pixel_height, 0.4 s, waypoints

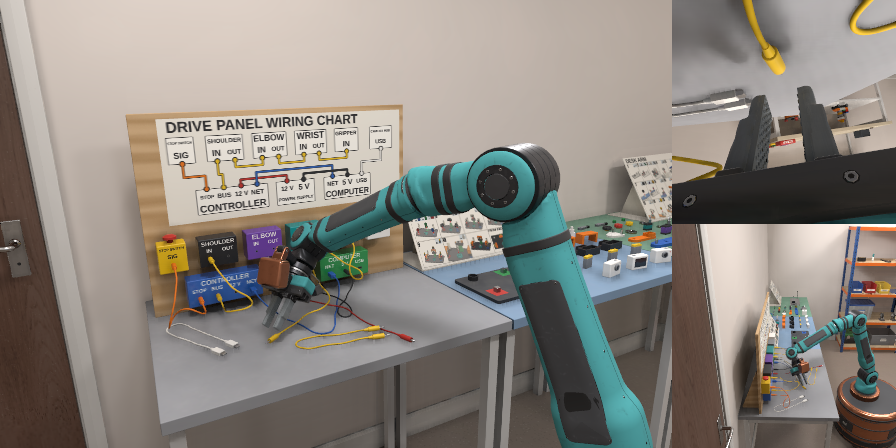R -166 472 961, -40 67 -63, 84 0 -54, 22. Camera 517, -1 24 97, 100 4 0

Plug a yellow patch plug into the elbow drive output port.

R273333016500496500500
